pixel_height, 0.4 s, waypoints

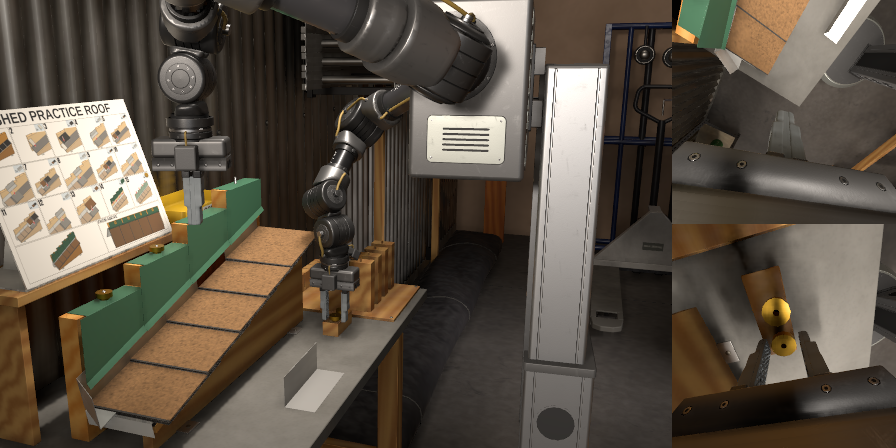R -7 604 1560, 0 100 0, 94 0 -35, 38. L -219 237 1036, 0 100 0, 100 0 -2, 0. Base. Camera 652, 0 24 97, 100 1 0

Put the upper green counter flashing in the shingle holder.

R341254202500500500500 L194215415 B500500500
